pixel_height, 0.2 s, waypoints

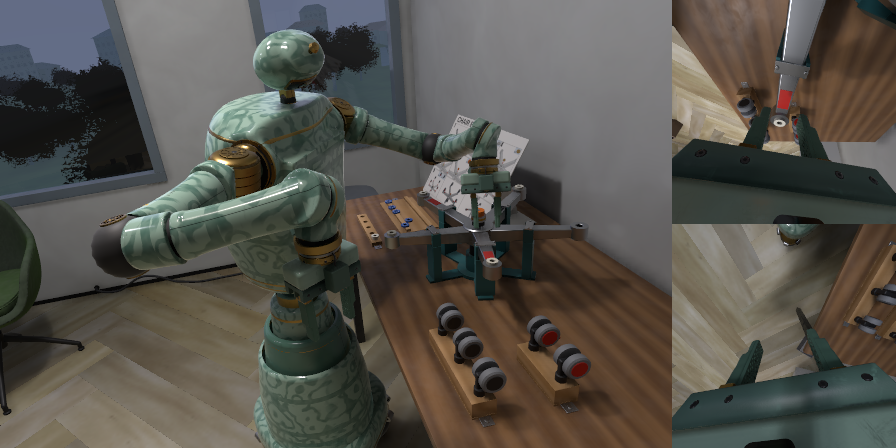R -64 438 597, 0 100 0, 77 0 64, 63. L 302 505 1013, -6 92 -39, 98 -1 -19, 38. Base. Camera 737, -5 41 91, 99 13 0

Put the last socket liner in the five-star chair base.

R330320300500500500500 L479212234499502501500
